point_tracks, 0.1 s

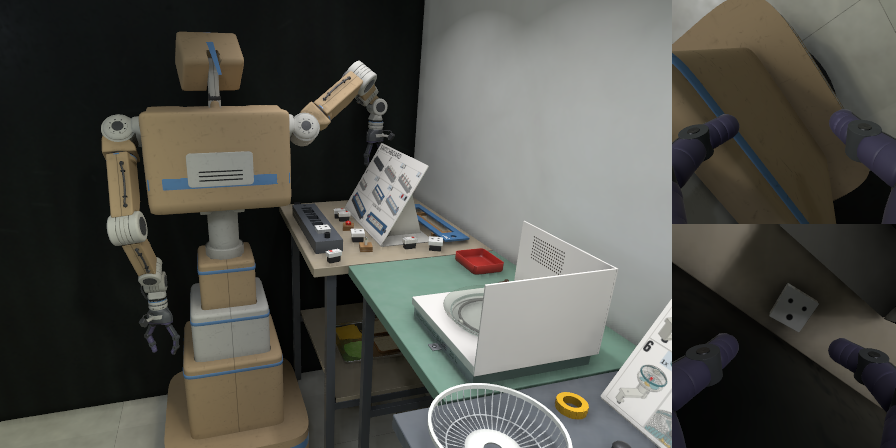R 156 -248 1976, -3 95 32, -62 23 -75, 58, tips 0 -38 146, 0 37 147. L -583 423 1609, 6 98 18, -95 0 30, 58, tips 0 38 146, 0 -37 147. Base. Camera 1454, 1 -94 -34
0: (374.2, 134.4, 1.937)
1: (377.8, 162.1, 2.005)
2: (367.3, 164.8, 1.947)
3: (0.000, -0.038, 0.146)
4: (0.000, 0.037, 0.147)
10: (158.5, 314.3, 1.588)
11: (153.1, 347.1, 1.621)
12: (172.6, 348.9, 1.597)
13: (0.000, 0.038, 0.146)
14: (0.000, -0.037, 0.147)
base: (0.000, 0.000, 0.000)

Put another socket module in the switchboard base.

0: (373.7, 142.1, 1.949)
1: (377.5, 169.6, 2.014)
2: (365.7, 172.0, 1.960)
3: (0.000, -0.037, 0.146)
10: (158.5, 314.4, 1.588)
11: (153.0, 347.1, 1.621)
12: (172.7, 348.9, 1.597)
14: (0.000, -0.038, 0.147)
